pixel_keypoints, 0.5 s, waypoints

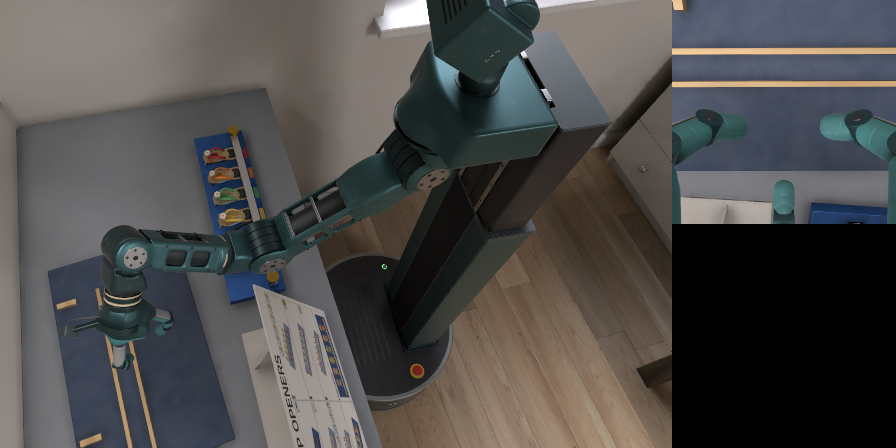R -386 219 989, -16 51 84, 13 -84 53, 66, tips 0 -40 148, 35 20 148, -38 22 150. Base. Camera 1135, 9 -49 -87

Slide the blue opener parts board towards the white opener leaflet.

R288633497287725481314612515t500464504i531518504m469518502 B500500499
